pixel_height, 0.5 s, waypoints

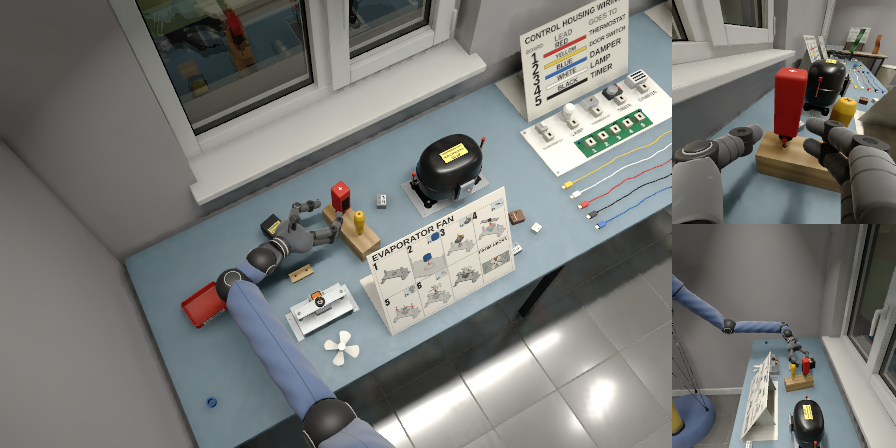R -94 1481 773, 61 35 71, 76 0 -65, 54, tips 0 -39 177, 15 38 178, -15 37 178. Base. Camera 1642, -4 89 45, 100 4 0

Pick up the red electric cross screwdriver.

R337202153500507500501t500499500i500501500m500501500 B500500500
